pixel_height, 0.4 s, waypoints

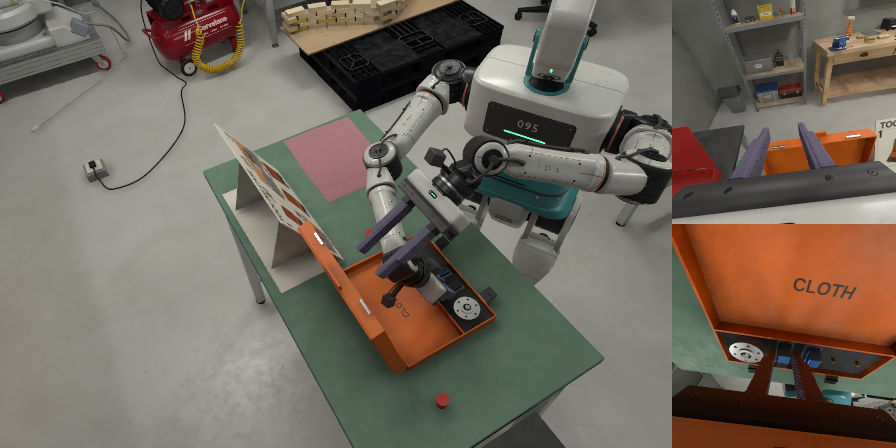R 215 1047 643, 50 82 27, -49 0 87, 30. L 30 706 499, -74 53 -42, -49 1 87, 52. Base. Camera 1087, -4 77 64, 100 5 0

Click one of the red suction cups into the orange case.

R444283060499499500501 L381268370502499498500
